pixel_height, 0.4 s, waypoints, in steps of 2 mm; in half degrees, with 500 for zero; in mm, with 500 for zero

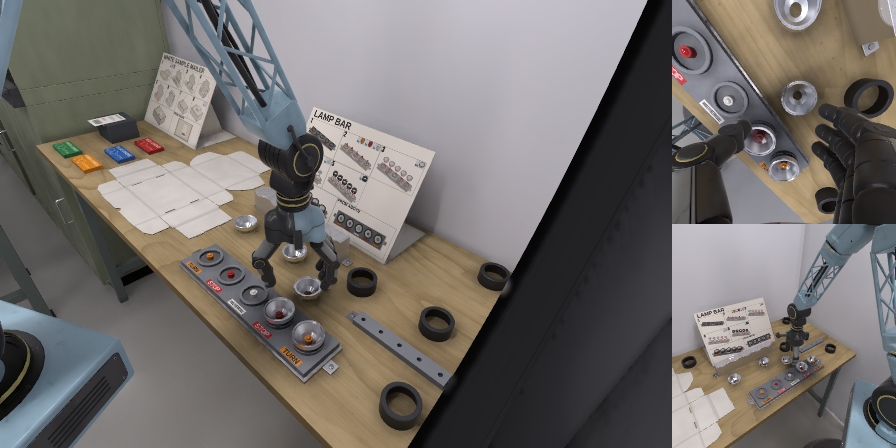R -58 546 582, 2 100 0, 98 -2 20, 87, tips 0 -56 176, 30 53 179, 0 54 178, -30 53 179. Camera 1487, 2 58 82, 100 -4 0

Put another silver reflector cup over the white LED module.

R305271464500537500499t500500500i500500500m500500500r500500500
